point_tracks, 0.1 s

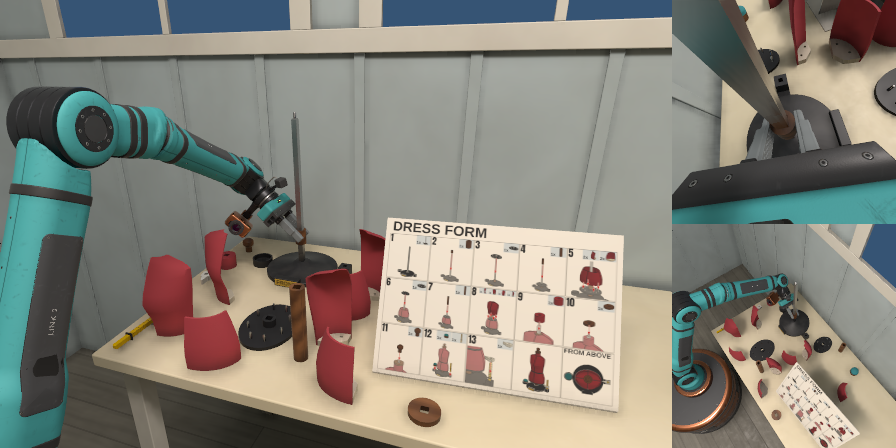R -96 29 1204, 70 72 1, -35 35 -87, 28. Base. Camera 582, -2 -93 -37
0: (269.7, 202.1, 1.203)
1: (303.8, 230.3, 1.225)
2: (296.4, 236.9, 1.183)
base: (0.000, 0.000, 0.000)

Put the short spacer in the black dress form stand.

0: (270.7, 216.2, 1.218)
1: (303.6, 244.6, 1.236)
2: (297.8, 250.2, 1.203)
